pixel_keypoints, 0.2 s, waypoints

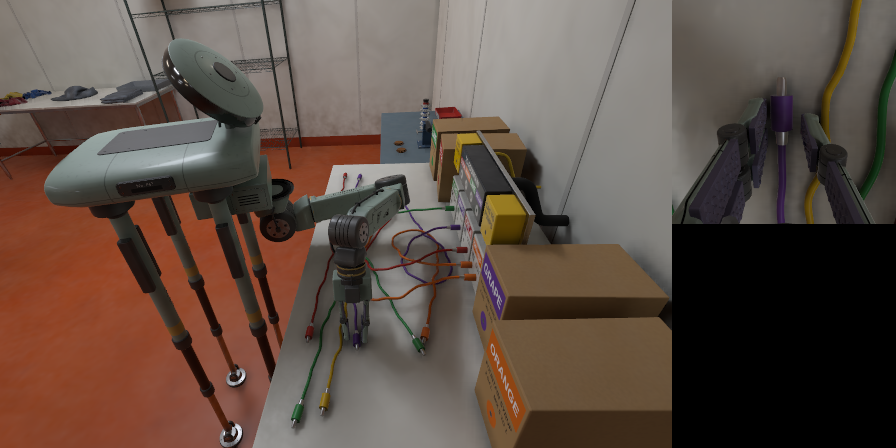R 45 249 800, 7 95 29, -100 6 6, 27. Base. Camera 682, -8 -82 -56

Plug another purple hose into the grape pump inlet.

R515590500522658502514658500 B500500500
